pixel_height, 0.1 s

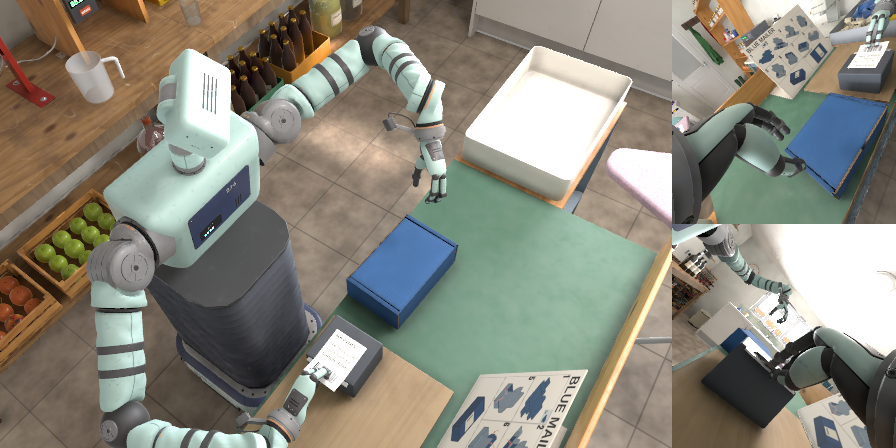R -95 1076 390, 42 70 57, 42 -71 56, 0, tips 13 33 104, 22 42 105, 3 44 104. L 131 963 758, -23 97 -13, -49 0 87, 40, tips 13 -13 105, 18 -65 105, 3 -65 105. Base. Camera 1175, -5 82 57, 100 6 0

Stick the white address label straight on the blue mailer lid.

R315378110499500500500t501517493i494486494m501495498 L422190212500500500499t500499500i500499500m500500500 B500500500
